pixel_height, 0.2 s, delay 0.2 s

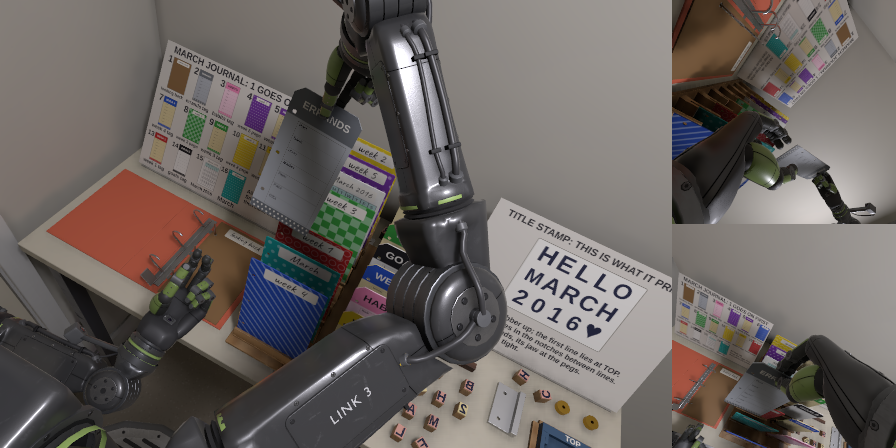R 61 366 495, -24 97 -4, 44 15 89, 0, tips 15 42 123, 24 52 125, 7 53 124, -10 43 56, -22 41 51. L -112 620 383, 37 -85 38, -32 -50 -80, 31, tips 15 -23 124, 24 -70 126, 6 -70 125, -10 -40 66, -21 -39 59. Base. Camera 824, 15 77 62, 98 -19 0

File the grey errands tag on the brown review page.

R258120423487500513500t505532482i495482491m498485491r500499500l500500500 L192264204500500500500t500500500r500500500l500500500 B500500500
